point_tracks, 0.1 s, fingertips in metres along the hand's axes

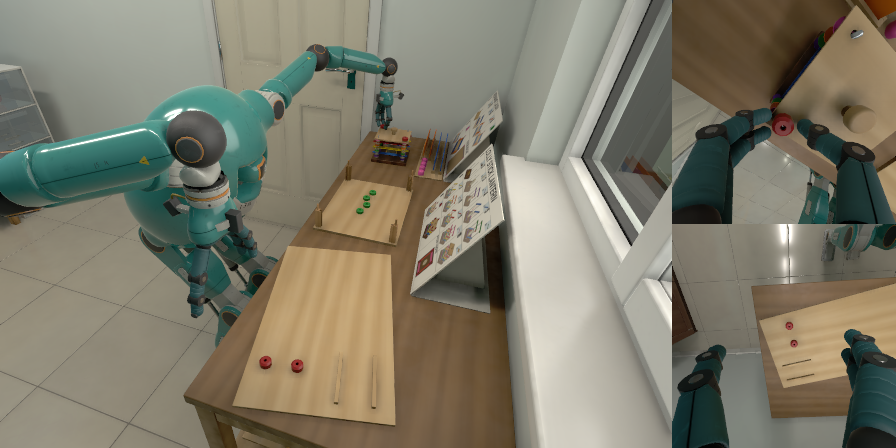R -184 84 598, -3 82 57, 31 -53 78, 126, tips 0 -75 146, 12 74 147, -12 74 147. L 208 -435 1587, -1 82 57, 31 54 -78, 28, tips 0 23 145, 12 -21 146, -12 -22 146. Base. Camera 666, 3 -82 -57
0: (211.2, 213.2, 0.530)
1: (196.3, 305.7, 0.541)
2: (245.9, 248.0, 0.655)
3 thumb: (0.000, -0.075, 0.146)
4 index: (0.012, 0.074, 0.147)
5 middle: (-0.012, 0.074, 0.147)
10: (385.1, 95.5, 1.519)
11: (384.8, 125.3, 1.568)
12: (380.3, 121.8, 1.605)
13 thumb: (0.000, 0.023, 0.145)
14 index: (0.012, -0.021, 0.146)
15 middle: (-0.012, -0.022, 0.146)
base: (0.000, 0.000, 0.000)

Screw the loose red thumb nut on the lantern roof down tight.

0: (211.2, 213.4, 0.530)
1: (196.3, 305.9, 0.541)
2: (245.9, 248.1, 0.656)
10: (385.2, 95.4, 1.519)
11: (386.9, 124.9, 1.574)
12: (378.2, 122.1, 1.601)
13 thumb: (0.000, 0.022, 0.145)
14 index: (0.012, -0.022, 0.146)
